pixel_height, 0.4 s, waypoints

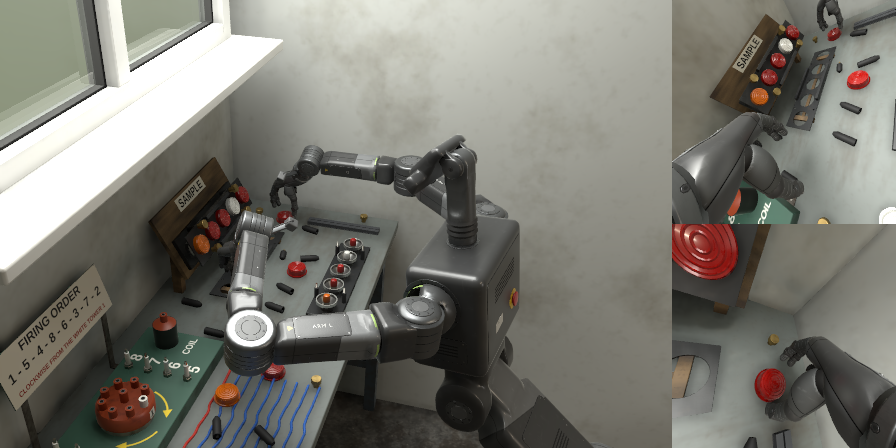R -138 1082 1934, 0 100 0, -70 0 71, 68, tips 15 5 125, 24 88 126, 6 88 125, -10 40 66, -21 39 59. L -202 978 1397, 0 100 0, 53 0 -85, 74, tips 15 -2 124, 24 -91 125, 6 -91 125, -10 -40 66, -21 -39 60. Base. Camera 1132, 1 51 86, 100 -2 0

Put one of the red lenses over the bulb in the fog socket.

R284214024500500500487t500506500i500494500m500492500r500500500l500500500 L243276154500500500501t500500500i500500500m500500500r500500500l500500500 B500500500
